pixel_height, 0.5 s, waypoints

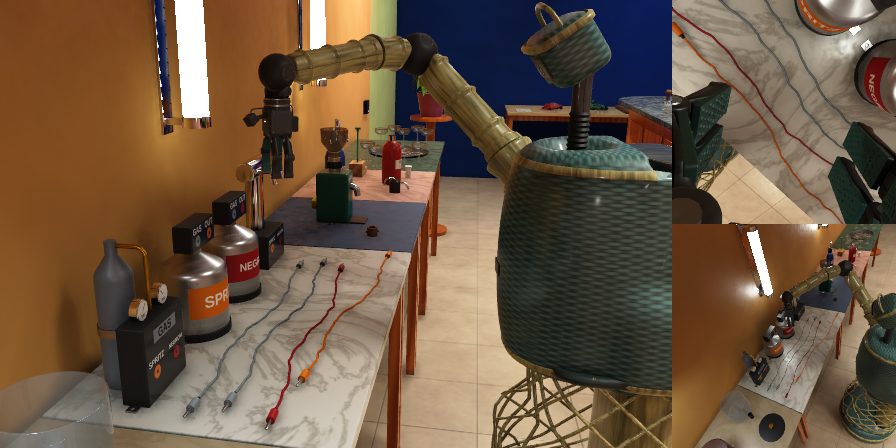R -144 318 1572, -3 100 -2, -33 1 94, 87. Base. Camera 722, 0 28 96, 100 0 0

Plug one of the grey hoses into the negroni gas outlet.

R265212322498473502479 B500500500
